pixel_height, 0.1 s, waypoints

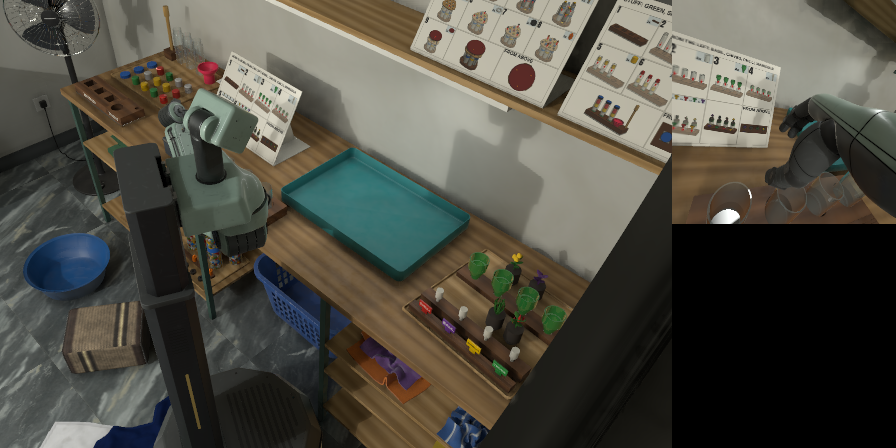R -336 1217 1764, 17 91 37, 92 -28 26, 70, tips 20 12 149, 31 101 150, 8 101 150, -13 49 80. Base. Camera 1400, 2 68 74, 100 -3 0

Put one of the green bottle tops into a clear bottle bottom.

R237136188503500499501t500500500i500500500m500499500r500500499 B500500500
